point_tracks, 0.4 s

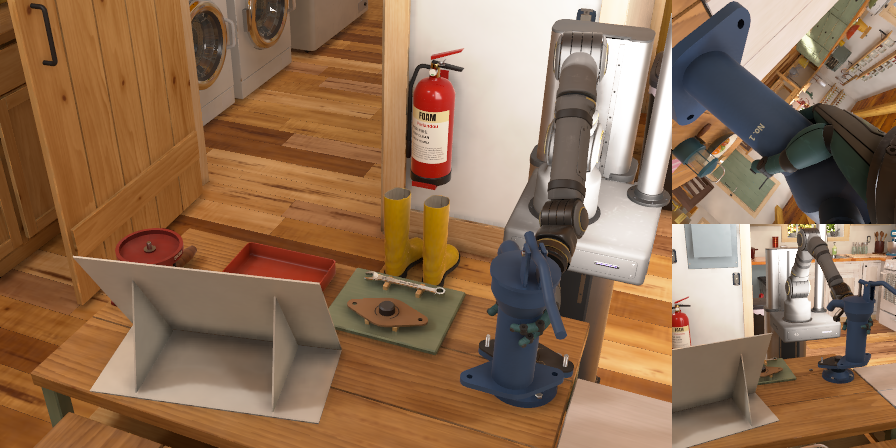R 260 144 1258, -87 45 -21, 46 55 -70, 55, tips 24 5 106, 20 83 106, 4 62 105. Base. Camera 1035, -2 -85 -53
0: (571.6, 282.0, 1.284)
1: (492.8, 303.4, 1.284)
2: (522.5, 334.8, 1.232)
3: (0.024, 0.005, 0.106)
4: (0.020, 0.083, 0.106)
5: (0.004, 0.062, 0.105)
base: (0.000, 0.000, 0.000)

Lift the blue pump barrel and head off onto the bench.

0: (547.2, 323.3, 1.285)
1: (479.1, 360.1, 1.261)
2: (509.3, 383.8, 1.225)
3: (0.016, 0.038, 0.103)
4: (0.017, 0.061, 0.108)
5: (0.004, 0.051, 0.101)
